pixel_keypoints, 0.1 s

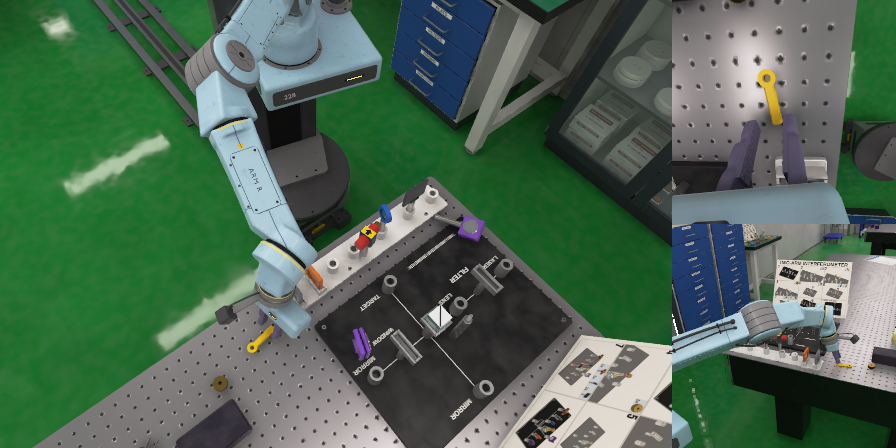R -131 180 854, -27 68 68, -74 -60 31, 26. Camera 860, 3 -50 -87

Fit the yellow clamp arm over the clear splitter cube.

R440592512
